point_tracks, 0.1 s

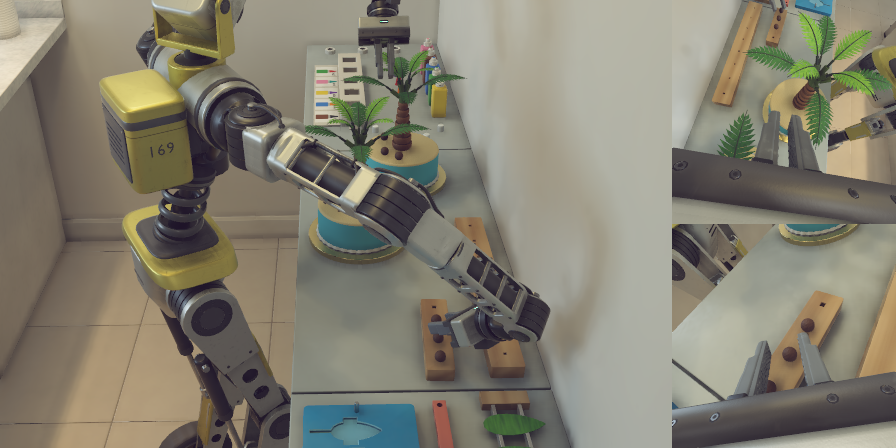R 190 175 1442, -50 14 85, 79 -34 52, 32. L 107 -327 1762, 3 98 -21, -100 3 1, 11. Base. Camera 1001, -1 -84 -54
0: (487.6, 319.4, 1.340)
1: (432.0, 328.1, 1.429)
2: (453.1, 316.3, 1.455)
10: (382.2, 19.9, 1.787)
11: (377.4, 71.6, 1.762)
12: (391.8, 71.1, 1.762)
base: (0.000, 0.000, 0.000)

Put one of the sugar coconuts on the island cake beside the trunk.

0: (486.0, 321.8, 1.347)
1: (430.6, 330.6, 1.435)
2: (451.4, 318.7, 1.462)
10: (382.2, 20.0, 1.787)
11: (377.4, 71.7, 1.762)
12: (391.8, 71.2, 1.762)
